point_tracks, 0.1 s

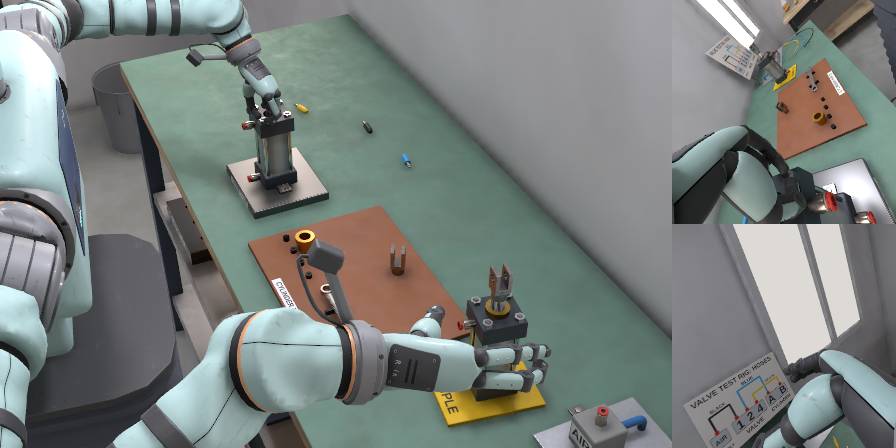R 128 95 799, 57 -16 81, 80 32 -50, 81, tips 13 -10 103, 18 89 104, 3 90 105. L -128 -183 1685, 3 78 62, -75 -39 53, 3, tips 17 -27 90, 15 -48 92, 6 -37 53. Base. Camera 1066, -3 -78 -62
0: (414.4, 375.5, 0.703)
1: (434.5, 312.3, 0.824)
2: (538.8, 357.2, 0.774)
3: (0.013, -0.010, 0.103)
4: (0.018, 0.089, 0.104)
5: (0.003, 0.090, 0.105)
10: (259.0, 61.6, 1.610)
11: (259.6, 118.8, 1.691)
12: (268.6, 123.1, 1.679)
13: (0.017, -0.027, 0.090)
14: (0.015, -0.048, 0.092)
15: (0.006, -0.037, 0.053)
base: (0.000, 0.000, 0.000)

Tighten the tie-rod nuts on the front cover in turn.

0: (414.1, 375.5, 0.702)
1: (434.3, 312.3, 0.824)
2: (538.6, 357.2, 0.774)
10: (259.0, 62.7, 1.610)
11: (260.5, 119.8, 1.691)
12: (267.6, 124.1, 1.679)
13: (0.017, -0.047, 0.078)
14: (0.020, -0.029, 0.077)
